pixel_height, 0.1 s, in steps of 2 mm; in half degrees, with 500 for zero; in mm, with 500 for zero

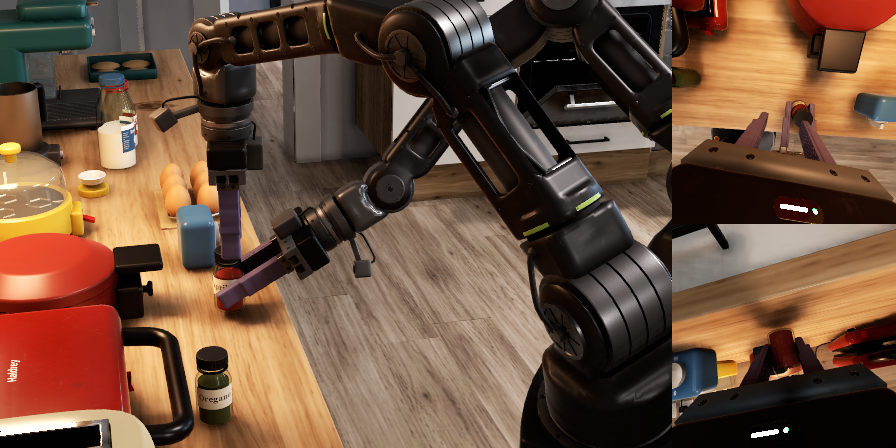R -152 672 1374, -85 50 -18, 20 0 -98, 40. L -138 585 1341, 0 100 0, -7 0 100, 54. Camera 1595, 0 39 92, 100 0 0

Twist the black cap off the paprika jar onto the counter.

R233297458500497500461 L234238502500510500500
